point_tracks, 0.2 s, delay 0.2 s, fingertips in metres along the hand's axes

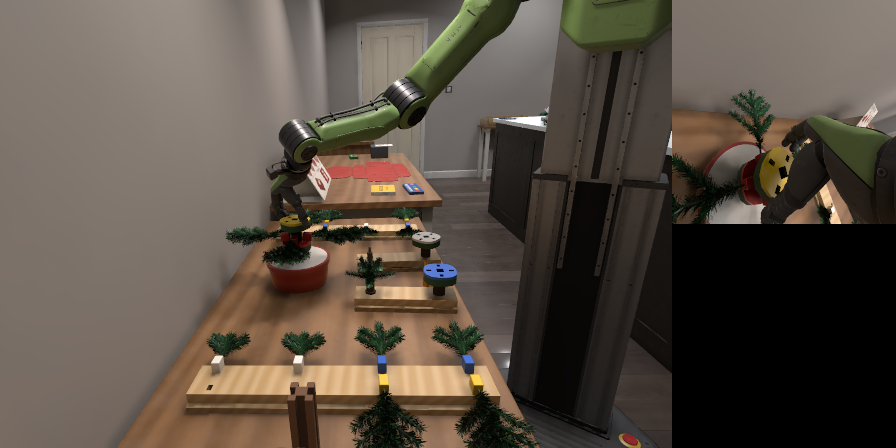R -104 -13 907, 24 87 43, -63 -20 75, 87, tips 15 -5 124, 24 97 125, 6 97 125, -10 41 66. Base. Camera 1170, -5 -94 -32
0: (277.3, 172.0, 0.855)
1: (304.7, 221.9, 0.867)
2: (280.9, 213.5, 0.947)
3 thumb: (0.015, -0.005, 0.124)
4 index: (0.024, 0.097, 0.125)
5 middle: (0.006, 0.097, 0.125)
6 ring: (-0.010, 0.041, 0.066)
base: (0.000, 0.000, 0.000)

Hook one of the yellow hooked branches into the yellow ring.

0: (275.9, 159.7, 0.843)
1: (300.0, 209.8, 0.868)
2: (281.1, 202.9, 0.929)
3 thumb: (0.015, 0.007, 0.124)
4 index: (0.024, 0.084, 0.125)
5 middle: (0.006, 0.085, 0.125)
